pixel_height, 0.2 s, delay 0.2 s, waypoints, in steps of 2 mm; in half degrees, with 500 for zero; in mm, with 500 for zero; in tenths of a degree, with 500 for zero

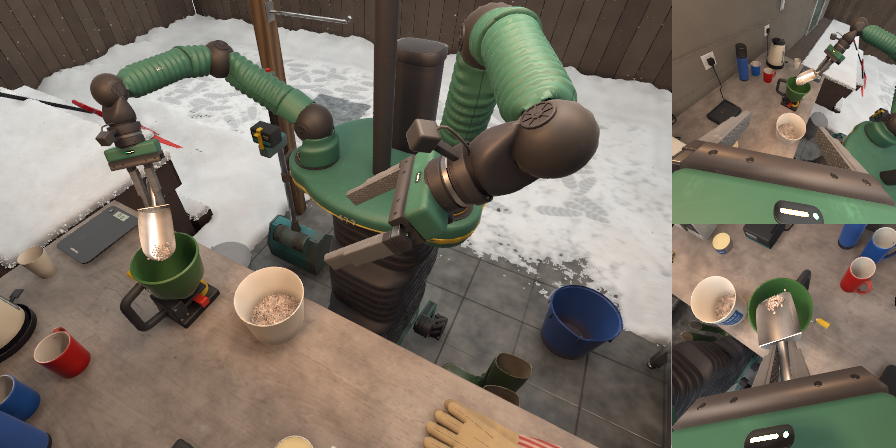R -482 583 670, 12 92 -37, -97 3 -24, 18. L -5 367 354, -75 62 22, 26 -3 97, 110. Base. Camera 1750, -4 71 70, 100 6 0

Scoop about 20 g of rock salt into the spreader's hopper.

R149203591531481537482 L347224692500500500500 B500500500
